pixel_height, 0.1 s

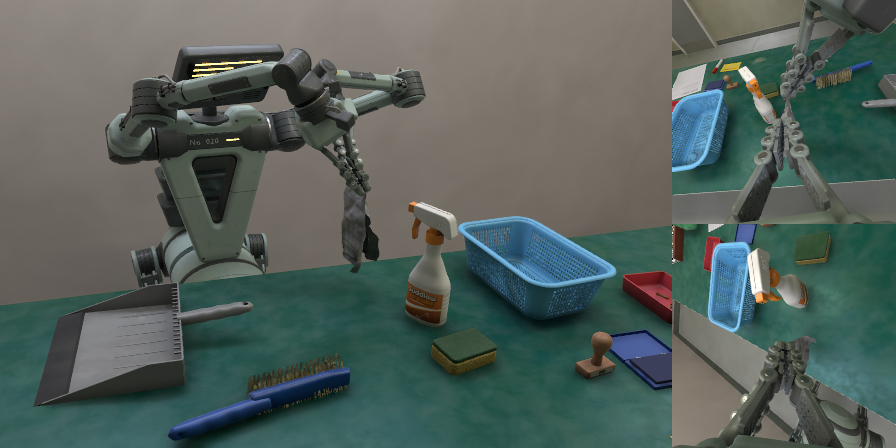R 58 352 988, 51 85 10, -79 52 -33, 1. L 48 349 1071, 30 60 -74, -93 0 -38, 2. Camera 595, 2 40 92, 100 -4 0

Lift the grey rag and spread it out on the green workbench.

R362183244495498499499 L353168246500498500504
